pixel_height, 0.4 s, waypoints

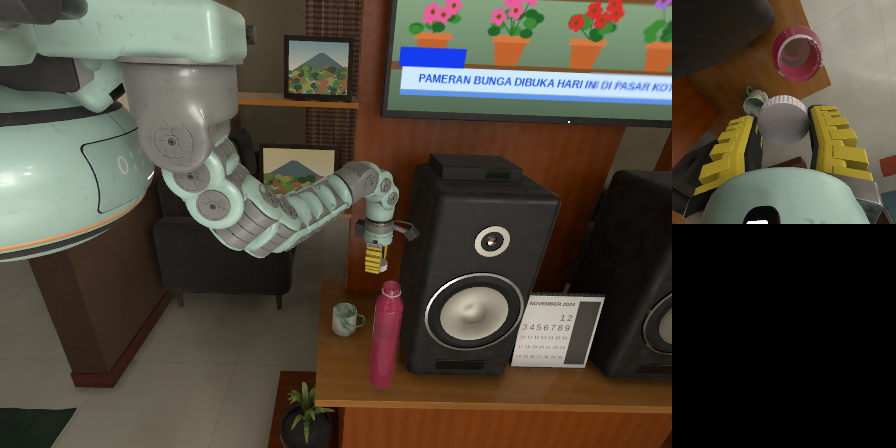R 120 471 771, 3 100 2, -33 3 -94, 44. Camera 844, 2 43 90, 100 -4 0

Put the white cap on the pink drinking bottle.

R384263383499493504491
